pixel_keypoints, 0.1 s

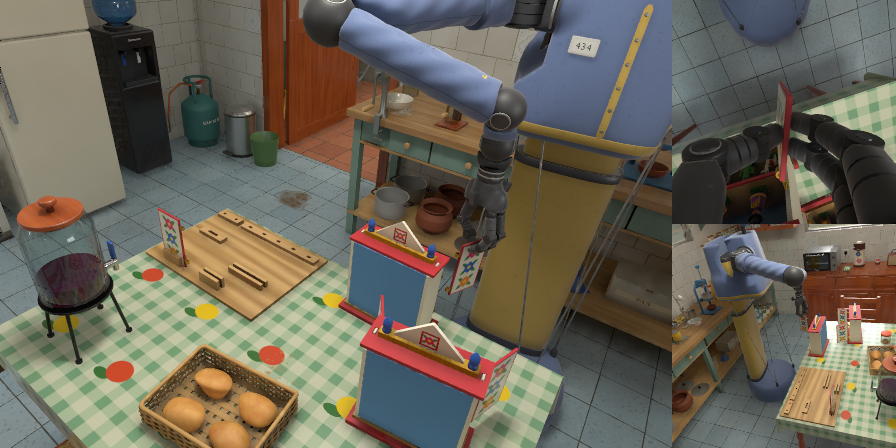R 354 47 1169, -4 86 51, 52 45 -73, 0, tips 0 -11 174, 15 12 177, -15 12 177. Base. Camera 880, 6 -84 -55

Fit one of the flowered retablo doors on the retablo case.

R641476482631538480633541484t500517492i500485494m500485494 B500500499
